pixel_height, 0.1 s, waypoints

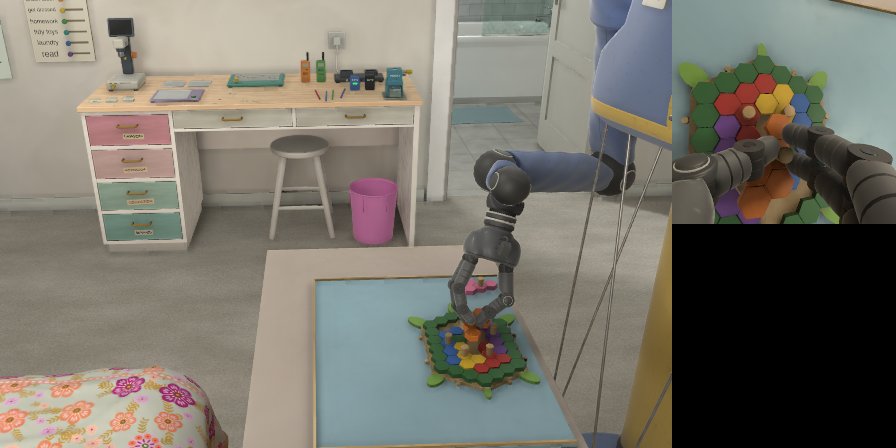R 262 744 1136, -28 88 -39, -96 -26 10, 2, tips 0 -15 176, 15 7 176, -15 13 178. Camera 833, 0 43 90, 100 1 0

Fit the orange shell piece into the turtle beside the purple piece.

R474323071500495499498t500504499i500501500m500495498
